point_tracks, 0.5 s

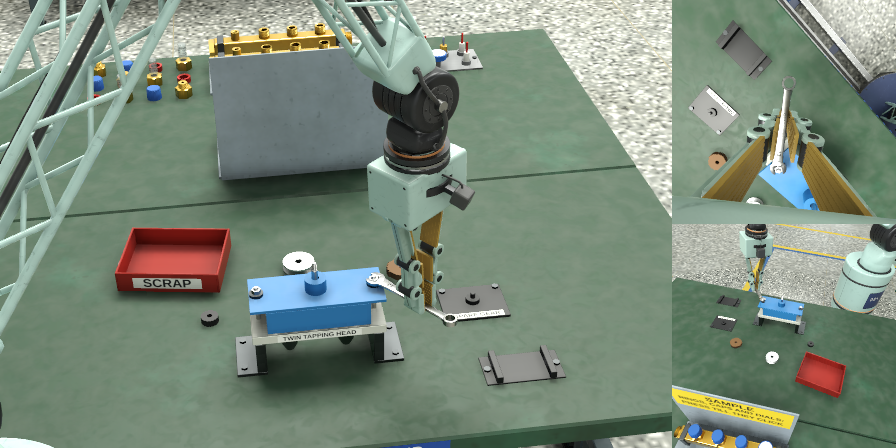R 125 103 1580, 6 81 58, -72 44 -54, 12. Base. Camera 1137, -3 -82 -57
0: (417.6, 227.2, 1.510)
1: (426.2, 287.4, 1.589)
2: (411.8, 297.7, 1.572)
base: (0.000, 0.000, 0.000)

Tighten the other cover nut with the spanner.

0: (395.5, 236.3, 1.494)
1: (401.6, 301.3, 1.565)
2: (389.3, 305.0, 1.558)
